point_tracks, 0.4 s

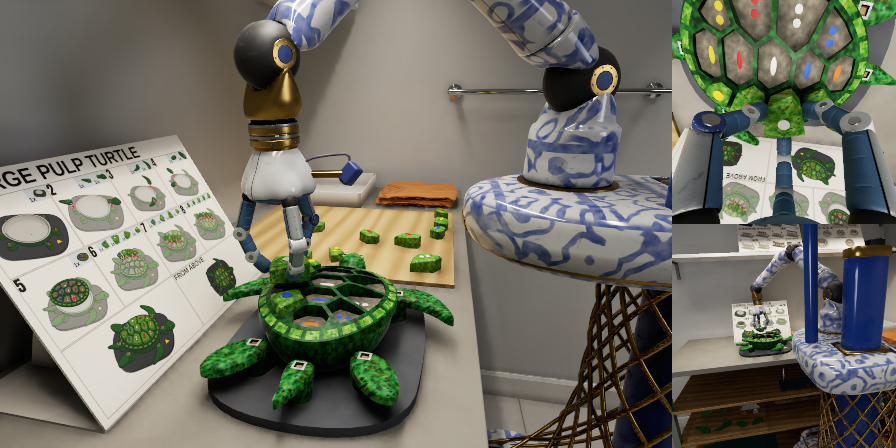R -66 49 589, 5 95 31, -59 28 -76, 38, tips 0 -27 146, 24 14 146, -23 14 146. Base. Camera 1149, -1 -96 -29
0: (276.6, 169.9, 0.551)
1: (299.0, 253.4, 0.611)
2: (269.0, 268.8, 0.567)
3: (0.000, -0.027, 0.146)
4: (0.024, 0.014, 0.146)
5: (-0.023, 0.014, 0.146)
base: (0.000, 0.000, 0.000)

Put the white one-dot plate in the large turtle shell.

0: (273.9, 174.4, 0.553)
1: (292.9, 258.7, 0.608)
2: (271.1, 270.6, 0.575)
3: (0.000, -0.020, 0.144)
4: (0.015, 0.009, 0.144)
5: (-0.015, 0.008, 0.144)
